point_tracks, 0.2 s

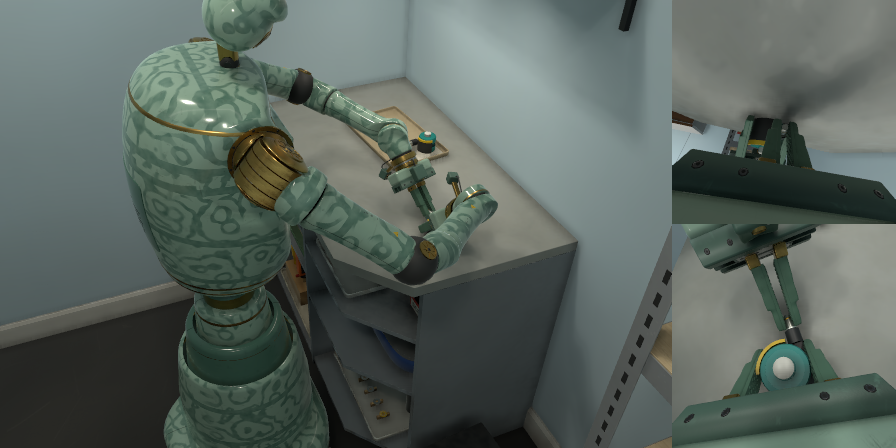R 245 1 1578, -31 21 93, 88 -31 36, 53. L 235 -36 1607, 43 90 0, 81 -39 44, 9. Base. Camera 1790, -2 -78 -63
0: (455.7, 212.9, 1.467)
1: (420.4, 228.0, 1.565)
2: (444.2, 219.1, 1.591)
10: (406.6, 166.5, 1.607)
11: (431.0, 206.7, 1.614)
12: (422.5, 211.0, 1.601)
base: (0.000, 0.000, 0.000)

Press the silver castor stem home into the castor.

0: (453.8, 211.7, 1.472)
1: (425.1, 224.4, 1.577)
2: (435.8, 220.3, 1.589)
10: (407.4, 167.4, 1.603)
11: (430.9, 208.3, 1.606)
12: (424.9, 211.3, 1.597)
